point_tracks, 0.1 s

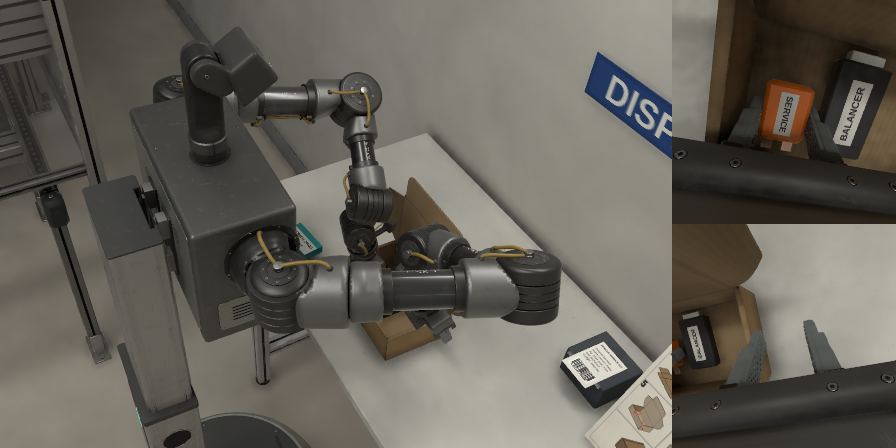R 215 216 1537, 32 52 79, 46 64 -61, 43. L 88 134 1779, 20 61 77, 46 64 -62, 44. Base. Camera 2260, 4 -70 -71
0: (425.2, 302.0, 1.442)
1: (430.2, 316.1, 1.556)
2: (446.7, 338.2, 1.518)
10: (363.2, 250.0, 1.687)
11: (378.1, 288.0, 1.760)
12: (365.2, 269.8, 1.799)
base: (0.000, 0.000, 0.000)

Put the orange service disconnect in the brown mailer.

0: (425.2, 302.3, 1.441)
1: (430.2, 316.3, 1.556)
2: (446.7, 338.4, 1.517)
10: (362.7, 251.7, 1.690)
11: (377.2, 288.8, 1.764)
12: (365.2, 272.0, 1.801)
